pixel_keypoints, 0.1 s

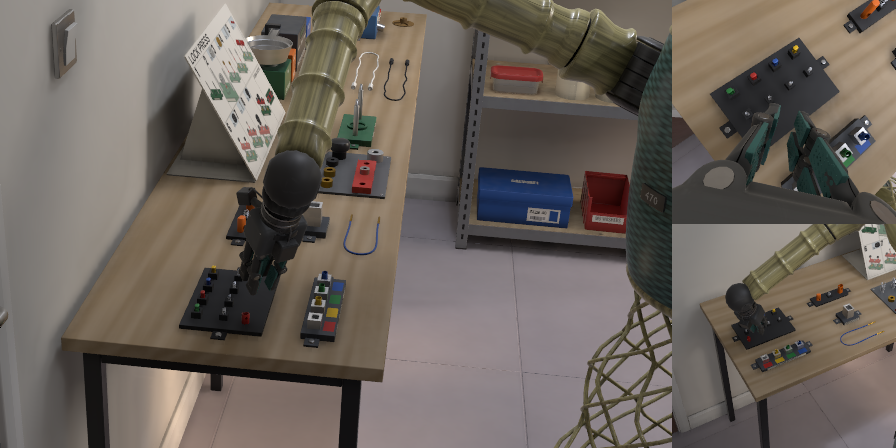R -126 82 1828, -26 64 72, 85 -19 49, 22. Base. Camera 962, 5 -90 -44

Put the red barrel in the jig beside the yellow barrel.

R425514491400587495425580492 B500500500
